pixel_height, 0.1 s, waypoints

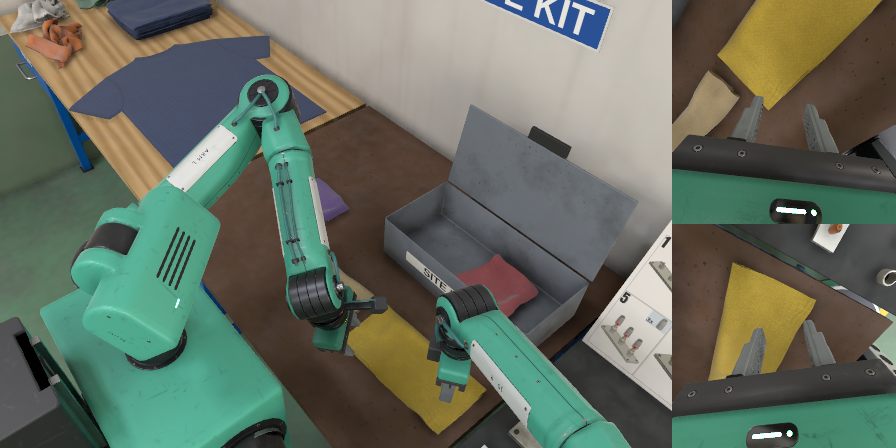R 180 908 495, -1 100 -1, -28 -1 -96, 45. L 9 913 595, 28 93 22, -22 29 -93, 47. Base. Camera 1012, -1 71 70, 100 2 0

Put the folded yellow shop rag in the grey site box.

R447376104499485502504 L352338099498487493500 B499500500
